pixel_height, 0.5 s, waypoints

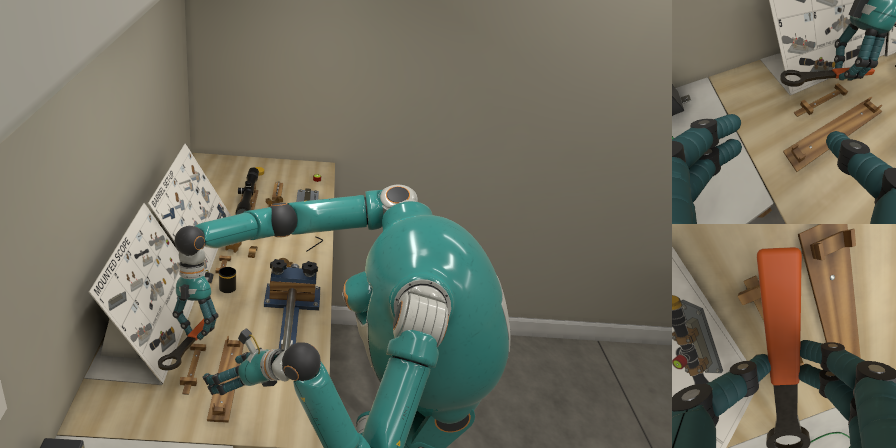R -270 1090 1309, 7 96 -25, 94 -15 -31, 20, tips 0 -18 145, 12 19 146, -12 19 147. L -159 987 1062, -67 57 48, 58 0 81, 72, tips 0 45 145, 12 -44 147, -12 -44 146. Base. Camera 1186, 4 50 86, 100 -7 0

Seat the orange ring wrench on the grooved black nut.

R198306155481568456485t500522490i500484494m500482493 L226370199500500500501t500501500i500500500m500500500
